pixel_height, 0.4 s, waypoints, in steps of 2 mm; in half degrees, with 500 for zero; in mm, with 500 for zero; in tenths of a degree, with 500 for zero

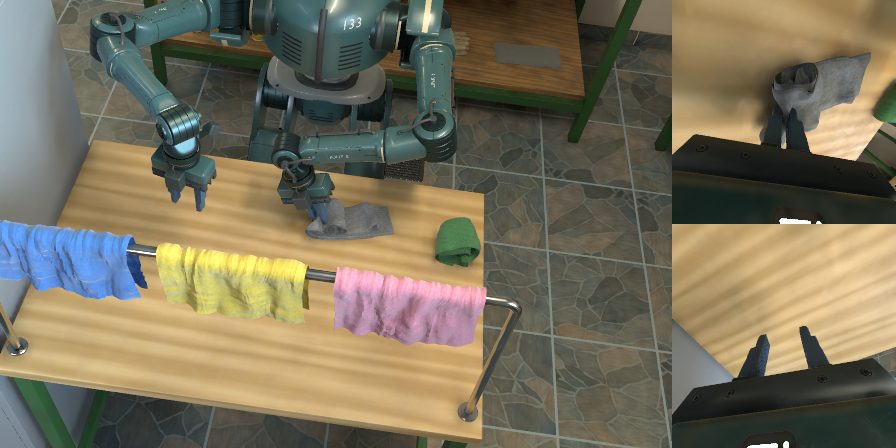R -206 1206 977, 0 100 0, 93 0 -36, 43. L 62 1377 1080, 37 92 -9, 90 -38 -22, 8. Base. Camera 2210, 6 79 61, 100 -7 0

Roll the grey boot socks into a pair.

R187199502 L324212426506492528497 B500500500
